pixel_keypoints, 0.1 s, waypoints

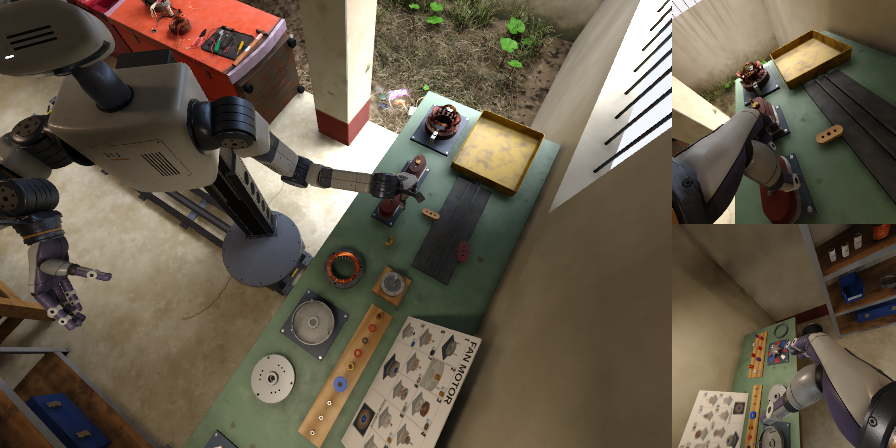R -486 148 600, 79 58 19, -60 80 5, 96, tips 15 -12 123, 21 106 124, 4 106 125, -13 107 122, -28 104 102. L 255 -93 1073, 25 49 84, -53 79 -30, 45, tips 15 -4 125, 15 -85 126, 7 -43 74, -10 -40 66, -22 -40 59. Base. Camera 1082, -5 -38 -92

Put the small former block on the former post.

R193560501 L580438549588479528594463523t500492500i500510500m500500499r500500500l500500500 B500500500
